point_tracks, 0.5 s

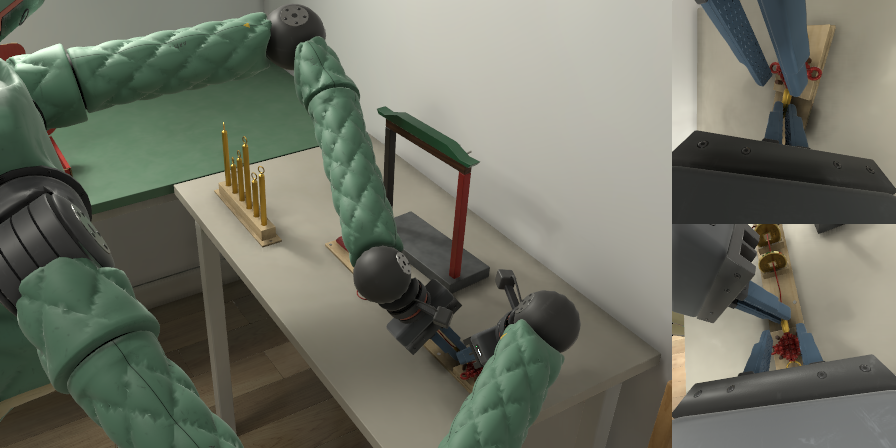R 222 204 1306, -32 33 89, 87 -26 41, 34. L 198 206 1349, 62 62 49, -71 71 -1, 6. Camera 938, 0 -84 -55
0: (513.0, 335.2, 1.199)
1: (460.6, 356.8, 1.295)
2: (487.9, 345.6, 1.317)
10: (413.9, 306.6, 1.291)
11: (449.8, 353.5, 1.349)
12: (460.8, 342.4, 1.349)

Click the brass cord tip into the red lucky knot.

0: (512.8, 334.8, 1.200)
1: (460.5, 356.4, 1.295)
2: (487.7, 345.3, 1.318)
10: (413.2, 305.1, 1.293)
11: (450.0, 350.6, 1.352)
12: (458.6, 341.8, 1.353)
